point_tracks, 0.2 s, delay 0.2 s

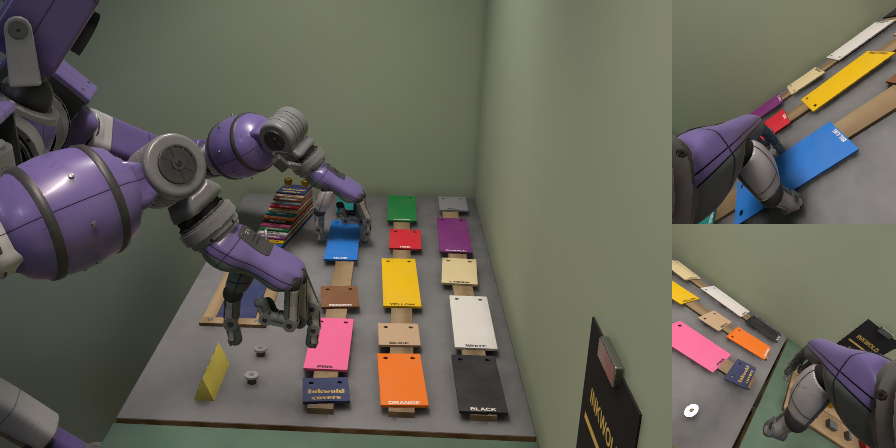R -71 125 905, 0 94 35, 100 2 -7, 48, tips 15 4 125, 15 90 126, 6 44 74, -10 40 66. L 14 23 1479, 2 94 35, -100 -1 6, 41, tips 16 -8 125, 15 -84 126, 6 -44 74, -10 -40 66. Base. Camera 558, 0 -94 -35
0: (268.7, 235.3, 0.862)
1: (242.2, 333.6, 0.907)
2: (302.4, 335.5, 0.902)
3: (0.015, 0.004, 0.125)
4: (0.015, 0.090, 0.126)
5: (0.006, 0.044, 0.074)
6: (-0.010, 0.040, 0.066)
10: (341.6, 172.9, 1.437)
11: (326.0, 235.4, 1.481)
12: (359.3, 235.6, 1.477)
13: (0.016, -0.008, 0.125)
14: (0.015, -0.084, 0.126)
15: (0.006, -0.044, 0.074)
16: (-0.010, -0.040, 0.066)
base: (0.000, 0.000, 0.000)

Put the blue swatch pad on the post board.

0: (268.7, 235.3, 0.862)
1: (242.1, 333.5, 0.907)
2: (302.6, 335.5, 0.902)
4: (0.014, 0.091, 0.125)
10: (341.8, 171.0, 1.436)
11: (328.1, 233.6, 1.479)
12: (357.2, 233.8, 1.476)
13: (0.016, -0.012, 0.125)
14: (0.015, -0.078, 0.126)
